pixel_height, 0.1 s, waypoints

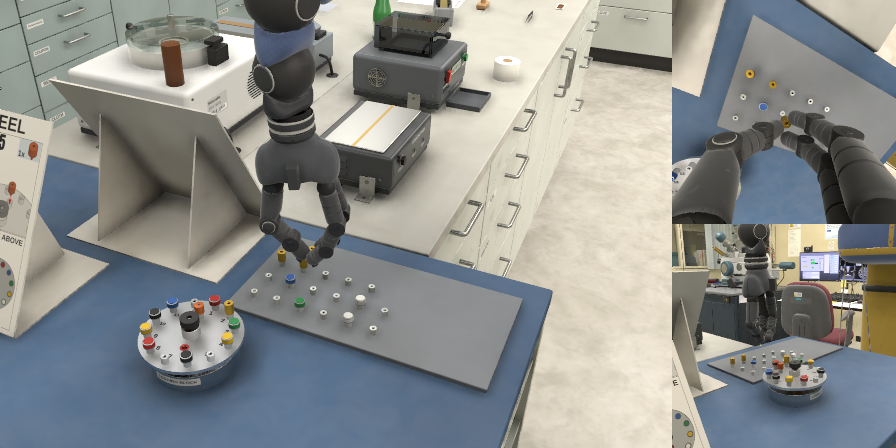R -38 568 810, 9 100 -1, 99 -10 -7, 0, tips 0 -11 177, 15 15 179, -15 6 177. Base. Camera 659, 0 55 84, 100 0 0

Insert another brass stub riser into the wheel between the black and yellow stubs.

R275258112500530500500t500505499i500494498m500500500 B500500499
